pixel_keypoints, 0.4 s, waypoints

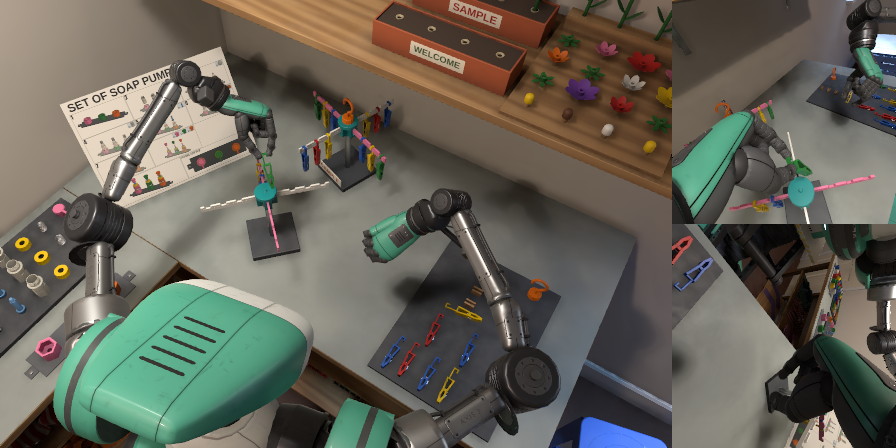R 91 47 1185, -27 5 96, -74 63 -24, 9, tips 15 30 124, 15 65 126, 7 44 74, -10 40 66, -21 39 59. L -153 -153 1178, 19 84 50, -92 32 -20, 1, tips 15 -35 124, 16 -57 125, 6 -45 63, -10 -43 56, -22 -42 51. Base. Camera 1181, 0 -58 -82

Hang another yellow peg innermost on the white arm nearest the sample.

R610552521595561519587579516t500501500i500500500m500500500r500500499l500500500 L398297524406372540412370538t502489496i501510497m500500500r500500500l500500500 B500500500
